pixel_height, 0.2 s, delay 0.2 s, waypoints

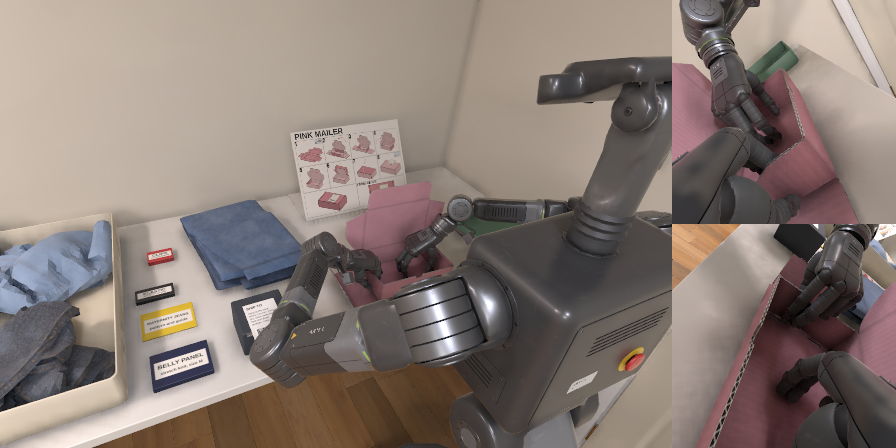R 271 773 897, 2 100 1, -98 2 -22, 59, tips 15 9 124, 24 83 125, 6 83 125, -10 40 66, -22 39 59. L 132 771 825, 23 97 12, -86 26 -43, 0, tips 17 -42 123, 25 -53 126, 8 -53 126, -10 -43 56, -21 -41 51. Base. Camera 791, 3 57 82, 100 -5 0

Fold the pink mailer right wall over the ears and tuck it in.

R415272005500500498504t500500500i499504500m501503500r500500499l500500500 L370286013497500499500t500493497i498505498m499505498r500500500l500500501 B500500500
